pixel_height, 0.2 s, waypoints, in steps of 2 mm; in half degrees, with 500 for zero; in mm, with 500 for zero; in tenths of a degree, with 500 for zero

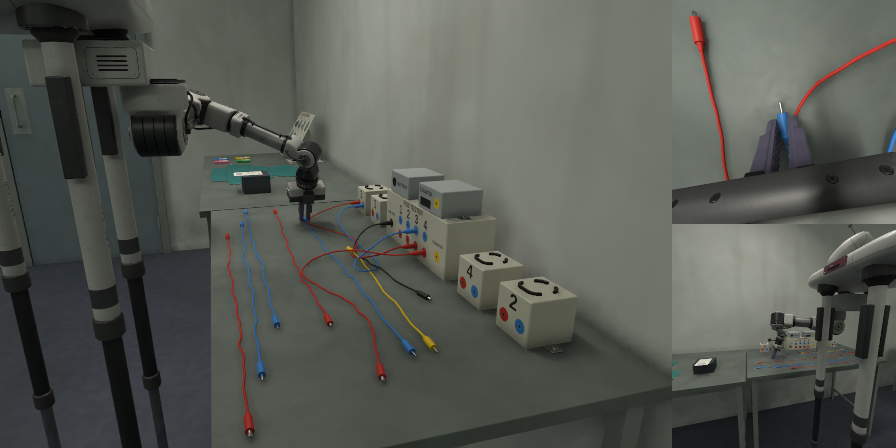R -106 400 1416, -10 93 35, 96 0 28, 11. Base. Camera 1239, 0 29 96, 100 1 0

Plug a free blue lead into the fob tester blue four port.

R303209429500501500490 B500500500
